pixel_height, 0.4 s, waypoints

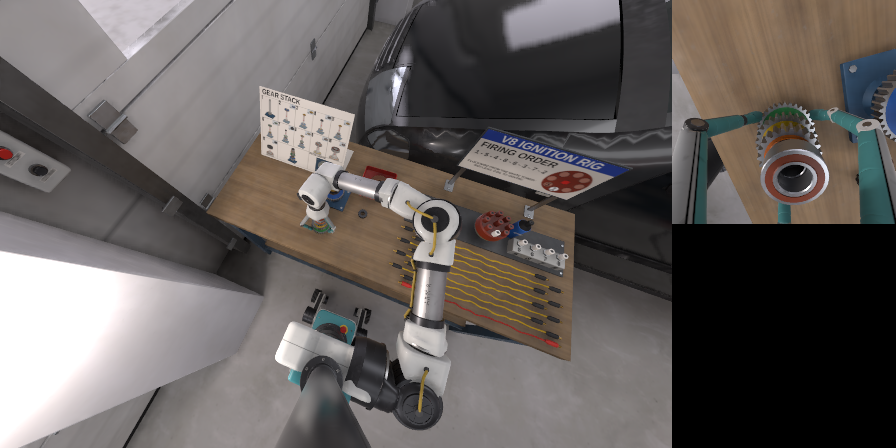R -67 895 339, 0 100 0, 92 0 39, 74, tips 0 -41 198, 40 24 199, -37 22 199. Camera 924, 0 93 36, 100 0 0

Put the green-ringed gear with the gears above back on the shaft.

R319204178500500500485t500539489i448469480m549471481
